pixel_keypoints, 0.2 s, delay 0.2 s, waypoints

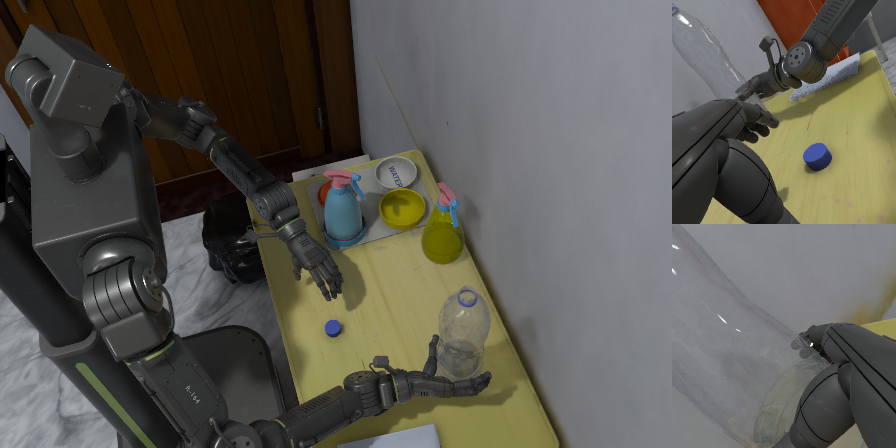R 240 250 1376, 67 -64 38, 74 51 -44, 81, tips 13 -20 97, 18 99 98, 3 100 100, -11 100 96, -24 97 79. L -47 134 1529, 19 85 49, -61 -29 74, 81, tips 13 18 99, 18 -97 100, 3 -98 101, -11 -98 97, -24 -95 80. Base. Camera 2083, -8 -58 -81

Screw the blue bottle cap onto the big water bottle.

R584762500603671500645718500t501500500i500500500m500500500r501500500l500500500 L485575446481599467503652475t502500500m500500500l500500500 B500500500
